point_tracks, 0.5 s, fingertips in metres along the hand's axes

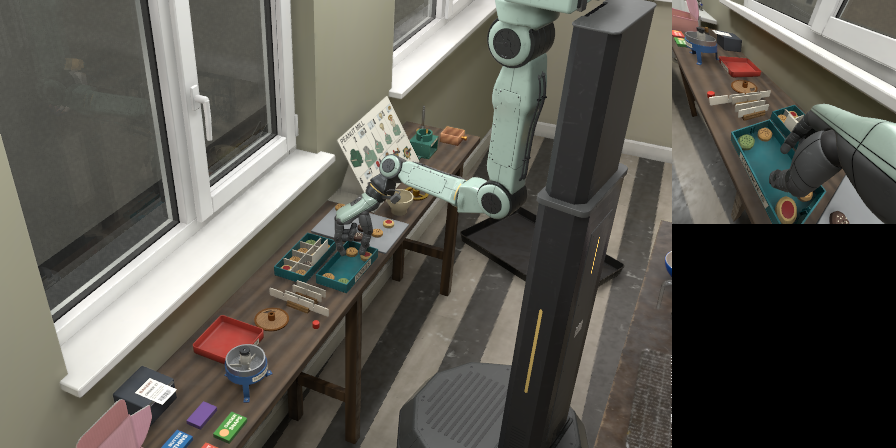R 47 73 2156, 1 95 33, -100 4 -6, 19, tips 19 29 149, 20 83 150, 8 52 90, -13 49 80. Camera 1321, -1 -83 -55
0: (351.1, 208.7, 2.117)
1: (358.2, 248.4, 2.157)
2: (344.6, 248.9, 2.155)
3 thumb: (0.019, 0.029, 0.149)
4 index: (0.020, 0.083, 0.150)
5 middle: (0.008, 0.052, 0.090)
6 ring: (-0.013, 0.049, 0.080)

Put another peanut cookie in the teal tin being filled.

0: (369.5, 198.5, 2.156)
1: (373.0, 229.2, 2.239)
2: (360.3, 233.5, 2.220)
3 thumb: (0.019, 0.026, 0.149)
4 index: (0.019, 0.086, 0.150)
5 middle: (0.008, 0.053, 0.090)
